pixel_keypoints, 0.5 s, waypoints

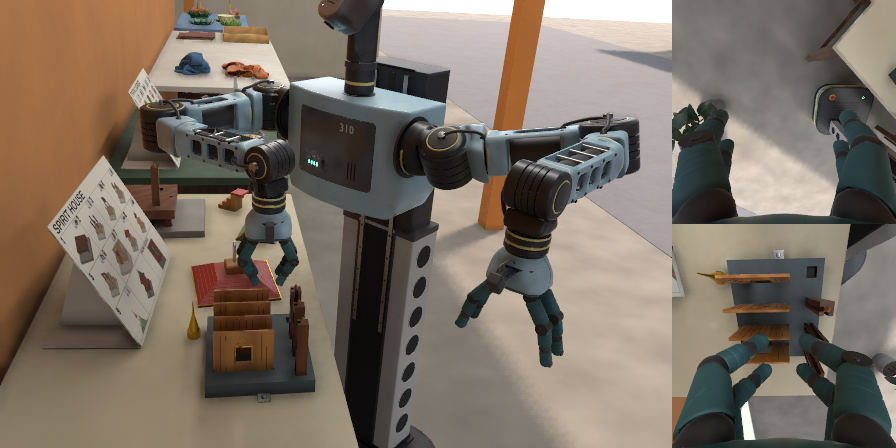R -128 93 1173, -6 91 42, 99 -1 16, 30, tips 19 -23 131, 19 23 131, -19 22 131, -19 -22 131. L 248 157 910, -6 91 40, -75 -31 58, 112, tips 19 66 131, 19 -66 131, -19 -66 131, -19 66 131. Base. Camera 1500, 6 -91 -40

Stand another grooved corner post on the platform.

R470535441451628441482626443t500500500i500501501m500502501r500498501 L685550500630634500713689500 B500500500
